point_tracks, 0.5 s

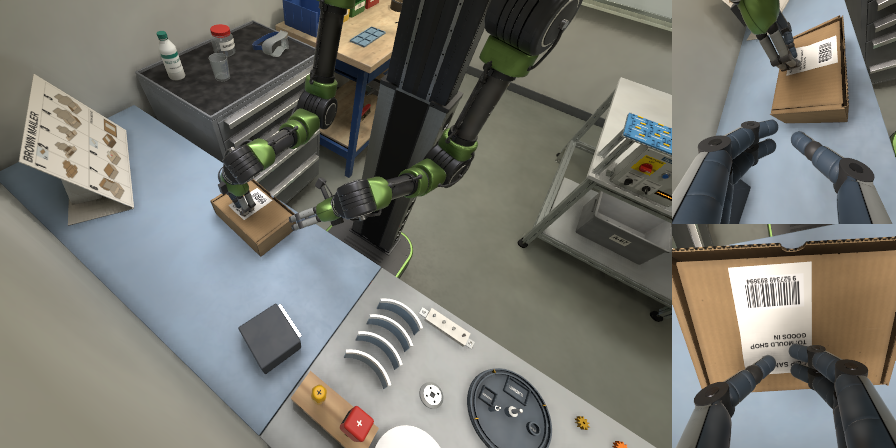R -292 -52 950, -6 59 81, 76 55 -34, 14, tips 0 -17 146, 12 14 146, -12 14 147. L -104 -6 847, -82 28 51, 47 -20 86, 14, tips 0 16 145, 12 -15 146, -12 -15 147. Base. Camera 1711, 7 -57 -82
0: (232.7, 179.1, 0.854)
1: (237.2, 203.5, 0.956)
2: (244.4, 209.3, 0.945)
3: (0.000, -0.017, 0.146)
4: (0.012, 0.014, 0.146)
5: (-0.012, 0.014, 0.147)
10: (332.7, 207.6, 0.786)
11: (301.0, 219.6, 0.862)
12: (293.9, 221.9, 0.833)
13: (0.000, 0.016, 0.145)
14: (0.012, -0.015, 0.146)
15: (-0.012, -0.015, 0.147)
base: (0.000, 0.000, 0.000)

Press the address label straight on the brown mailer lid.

0: (233.7, 180.7, 0.862)
1: (236.8, 202.8, 0.969)
2: (248.4, 212.1, 0.949)
3: (0.000, -0.030, 0.146)
4: (0.012, 0.024, 0.146)
5: (-0.012, 0.024, 0.147)
10: (332.6, 207.8, 0.786)
11: (300.8, 219.7, 0.862)
12: (293.7, 222.1, 0.833)
13: (0.000, 0.017, 0.145)
